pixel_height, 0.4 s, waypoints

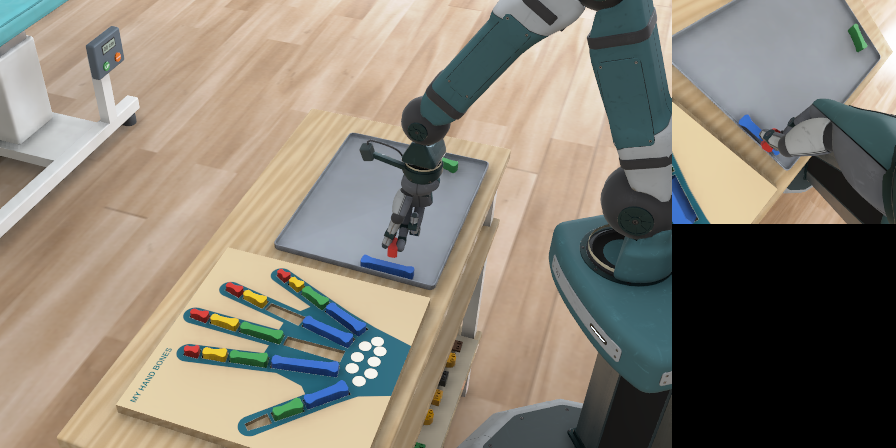R 111 939 1078, -18 80 -57, 24 60 76, 0, tips 45 48 119, 20 46 120, 5 41 64. Base. Camera 1001, 0 64 77, 100 0 0

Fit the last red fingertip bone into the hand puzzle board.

R369279063500429500500t499501500i500500500m500499500 B500500500
